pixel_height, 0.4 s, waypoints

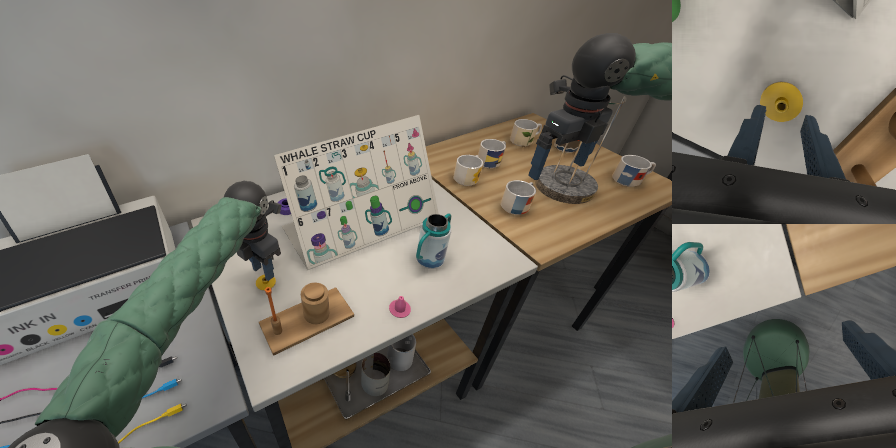R 445 448 662, 0 100 0, 93 0 37, 110. L -197 688 605, 1 100 0, 75 -1 -66, 36. Base. Camera 744, -2 67 74, 100 3 0

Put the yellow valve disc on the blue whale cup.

R557165296 L264278021 B500500500
